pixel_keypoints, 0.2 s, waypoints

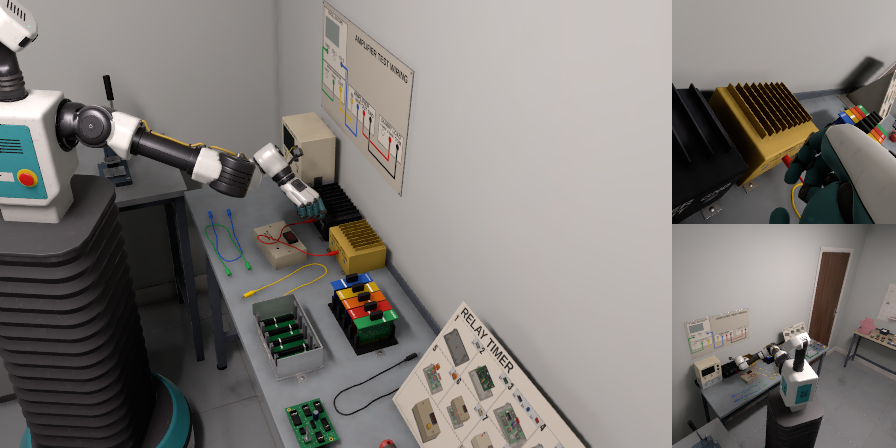R -71 -14 1931, 15 85 51, 79 21 -58, 12, tips 17 28 106, 17 67 108, 6 44 74, -10 40 65, -21 39 59. Base. Camera 1207, 3 -81 -58

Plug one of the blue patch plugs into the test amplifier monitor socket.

R467427512464478510476482512t500499500i500500500m500500500r500500500l500500501 B500500500
